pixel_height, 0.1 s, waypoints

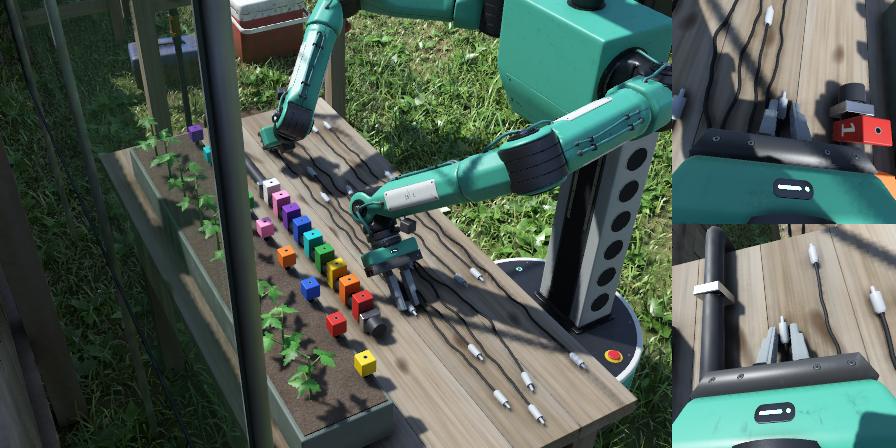R -178 1108 1764, -33 70 63, 89 1 46, 19. L 130 1107 1163, 32 71 -63, -89 -1 -47, 19. Base. Camera 1123, -1 61 79, 100 1 0

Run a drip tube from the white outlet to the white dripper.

R272143016499499500481 L406301016500500500481 B500499500
